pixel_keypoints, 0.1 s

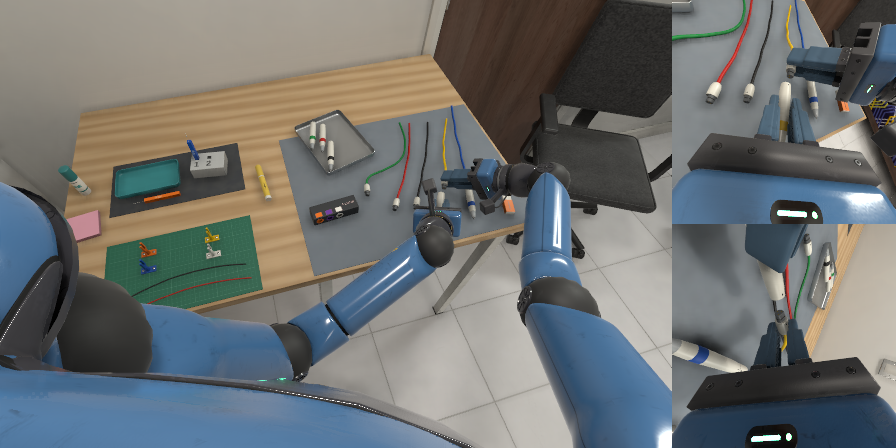R 283 -113 875, -67 -11 73, -57 -55 -61, 15. L 246 -42 826, 32 -37 87, 95 7 -32, 17. Camera 752, 0 -53 -85

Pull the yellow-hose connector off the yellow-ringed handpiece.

R658433501612436498609429508 L588481514595456517587455510
